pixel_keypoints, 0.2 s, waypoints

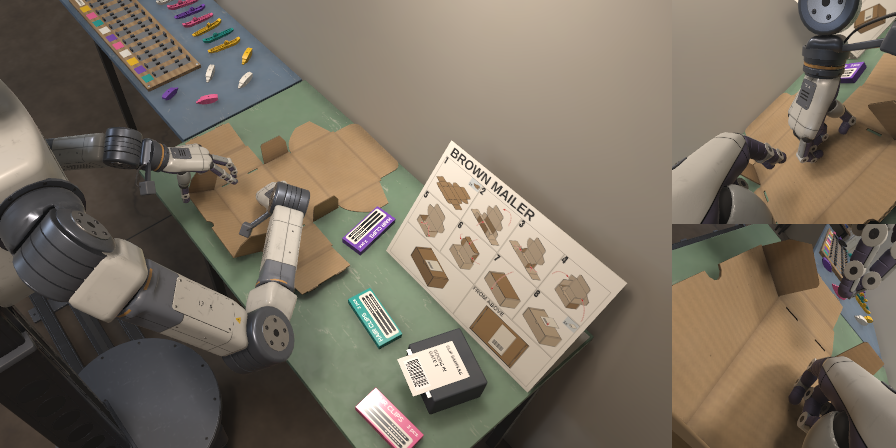R -139 -13 1427, 14 48 87, -57 -68 47, 28, tips 15 17 106, 16 77 107, 6 44 74, -10 40 66, -21 39 59. L -283 -82 1351, 20 51 83, -91 42 -4, 96, tips 15 12 123, 23 -103 125, 6 -106 125, -10 -40 66, -21 -39 59. Base. Camera 1927, 0 -59 -81

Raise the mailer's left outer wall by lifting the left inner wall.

R429459508447510504435488507t501500500i501499503m500500500r500500501l500500500 L353392502354453502394429501t500484501i500510500m500513500r500500500l500500500 B500500500
